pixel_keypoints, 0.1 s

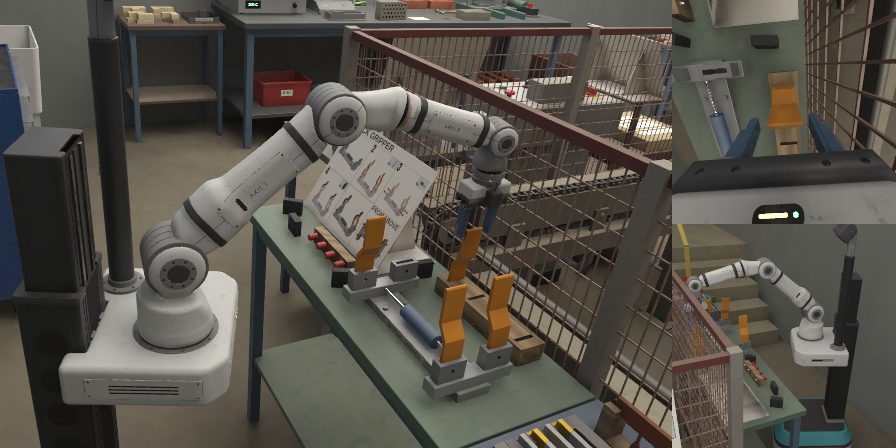R 312 11 1424, -10 86 50, 89 -14 44, 64. Base. Camera 1657, 9 -88 -46

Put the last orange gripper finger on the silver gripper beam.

R645453511618527511647518510 B500500500
